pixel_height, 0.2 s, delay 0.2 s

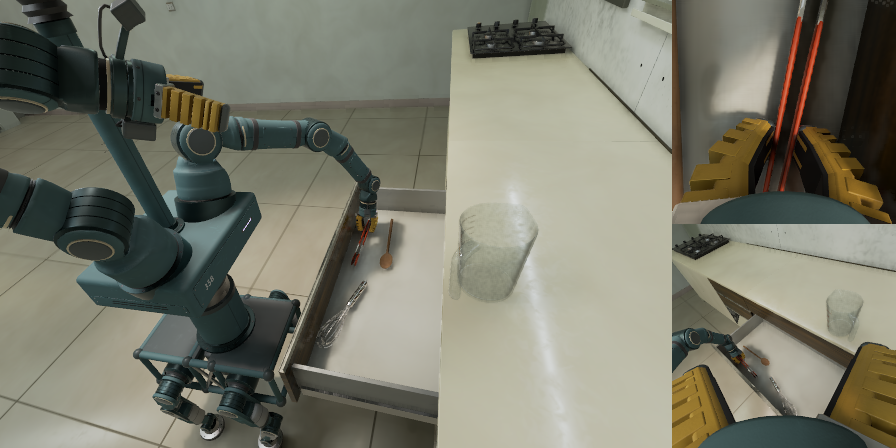R -184 140 464, 76 44 48, 52 4 -85, 87. L 19 911 1104, -13 96 -25, -96 -6 27, 19. Camera 941, -7 62 78, 99 12 0

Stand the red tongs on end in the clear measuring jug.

R213103801 L366227030499500498529
